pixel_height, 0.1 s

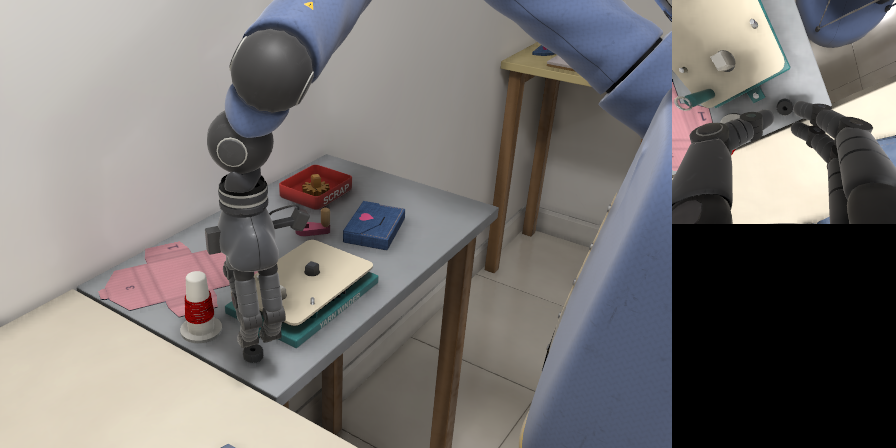R -110 592 784, 0 100 0, 40 0 -92, 24, tips 0 -25 175, 15 22 177, -15 21 177. Camera 653, 0 49 87, 100 -1 0

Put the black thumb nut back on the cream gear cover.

R250322061500500500506t500498502i500504502m500504502
